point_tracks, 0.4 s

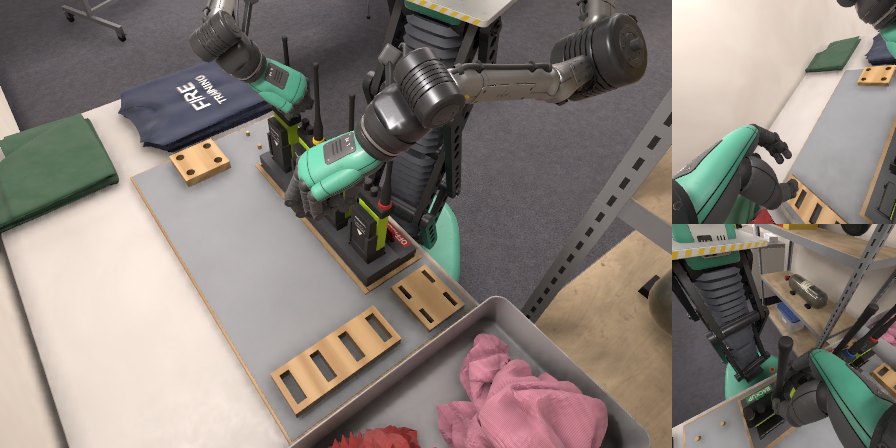R -90 -243 894, -4 15 99, 96 28 0, 12, tips 15 33 124, 24 59 126, 7 59 125, -10 40 64, -21 39 58. L -12 -25 622, -1 60 80, 99 -8 7, 30, tips 15 -24 124, 24 -69 126, 7 -69 125, -10 -40 66, -22 -39 59. Base. Camera 786, 0 -62 -79
0: (285.6, 70.1, 0.776)
1: (281.7, 97.4, 0.894)
2: (297.2, 102.0, 0.894)
3: (0.015, 0.033, 0.124)
4: (0.024, 0.059, 0.126)
5: (0.007, 0.059, 0.125)
6: (-0.010, 0.040, 0.064)
7: (-0.021, 0.039, 0.058)
10: (325.3, 138.9, 0.526)
11: (344.1, 203.5, 0.623)
12: (308.1, 206.2, 0.620)
13: (0.015, -0.024, 0.124)
14: (0.024, -0.069, 0.126)
15: (0.007, -0.069, 0.125)
16: (-0.010, -0.040, 0.066)
17: (-0.022, -0.039, 0.059)
base: (0.000, 0.000, 0.000)

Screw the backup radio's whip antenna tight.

0: (274.3, 69.3, 0.777)
1: (284.8, 97.1, 0.897)
2: (293.2, 101.7, 0.893)
3: (0.016, 0.048, 0.120)
4: (0.023, 0.050, 0.123)
5: (0.006, 0.050, 0.121)
6: (-0.010, 0.040, 0.060)
7: (-0.020, 0.039, 0.054)
10: (325.0, 138.2, 0.526)
11: (343.8, 203.0, 0.624)
12: (307.8, 205.6, 0.620)
14: (0.024, -0.070, 0.126)
15: (0.006, -0.069, 0.125)
16: (-0.010, -0.040, 0.065)
17: (-0.021, -0.039, 0.059)
